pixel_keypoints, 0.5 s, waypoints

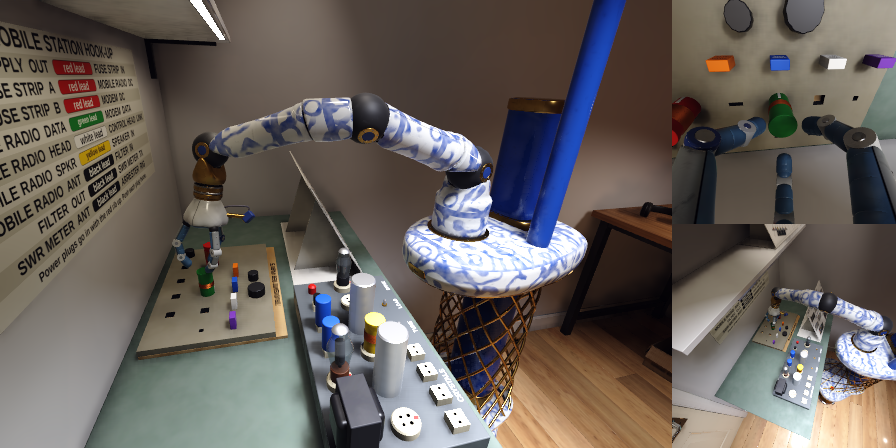R -302 85 763, -16 96 24, -26 20 -95, 44, tips 0 -30 146, 26 15 147, -26 16 147. Base. Camera 497, 3 -92 -40

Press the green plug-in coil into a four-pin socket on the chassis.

R373500517379566520359582513t500500500i500500500m500500500 B500500500
